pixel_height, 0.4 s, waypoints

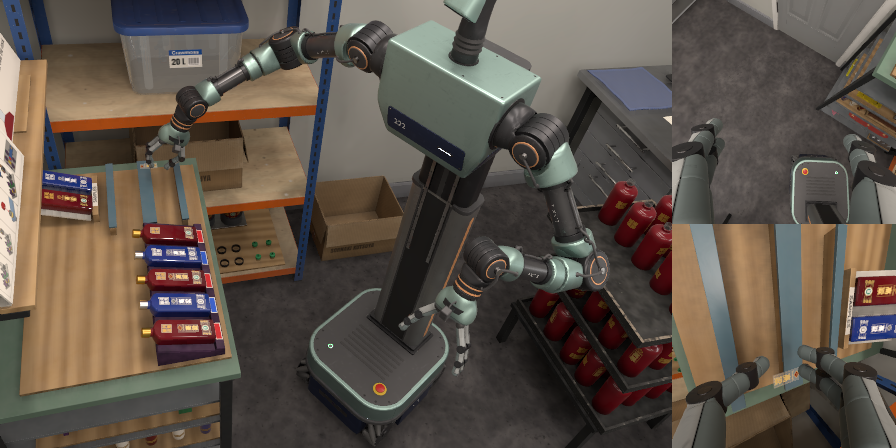R -375 1223 1399, -42 90 -12, -86 -44 -26, 30, tips 0 -25 145, 12 23 146, -12 23 147. L 349 1079 726, -30 90 -32, -73 0 68, 126, tips 0 75 145, 12 -74 147, -12 -74 147. Base. Camera 1331, 9 71 70, 99 -13 0

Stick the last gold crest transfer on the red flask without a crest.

R154157077499500504499t500500500i500500500m500500500 L430345252 B500500500
